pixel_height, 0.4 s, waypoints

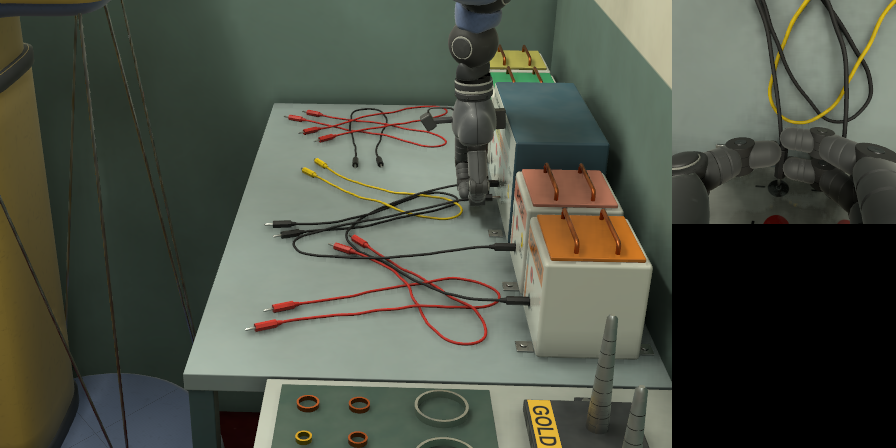R 229 651 1476, 7 100 0, 3 0 100, 0, tips 0 -14 159, 15 6 161, -15 10 161. Base. Camera 682, 0 43 90, 100 0 0

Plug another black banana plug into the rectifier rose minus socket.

R479198030500500500500t500517488i500486490m500485492 B500500500
